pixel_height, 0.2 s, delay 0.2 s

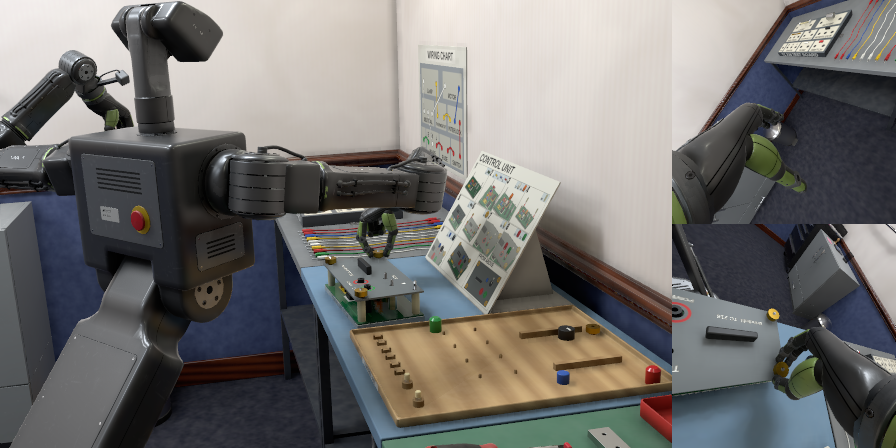R 73 497 1674, 1 100 0, -96 1 29, 18, tips 15 30 124, 24 63 125, 6 63 125, -10 40 63, -21 39 57. L -534 258 1851, 0 100 -1, -31 -1 -95, 96, tips 15 12 123, 21 -106 124, 4 -106 125, -13 -107 122, -28 -104 102. Base. Camera 579, -1 25 97, 100 5 0

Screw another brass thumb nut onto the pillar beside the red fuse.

R377251081500548500485t501515496i499493498m500494498r500500495l500501497 L119146321500500500500 B500500500
